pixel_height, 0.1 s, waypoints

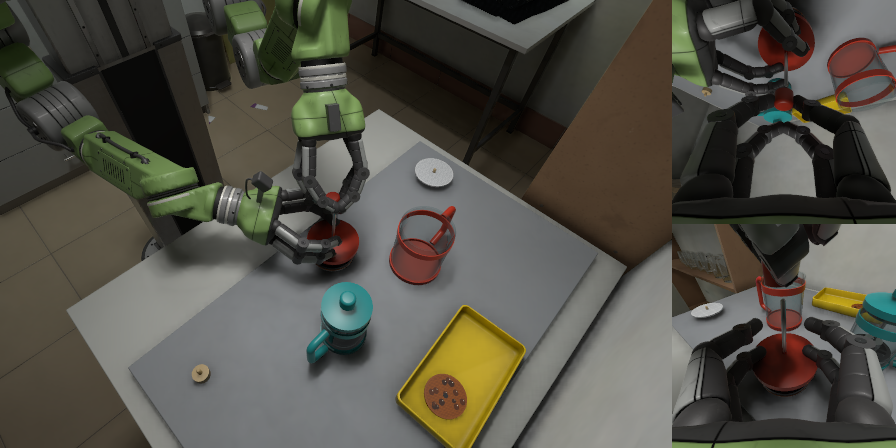R 12 514 359, 97 22 -10, -10 0 -99, 45, tips 18 -31 147, 18 30 146, -18 31 147, -18 -30 146. L 15 425 350, 12 85 -52, 97 0 23, 14, tips 17 15 146, 18 -16 145, -18 -4 146, -18 4 146. Base. Camera 600, 3 81 59, 100 -4 0

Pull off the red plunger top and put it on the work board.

R331234073501500501501i500500500m500502501r500500500 L336195186500500501486t500469482i501544469m500543463r500457464 B501500500
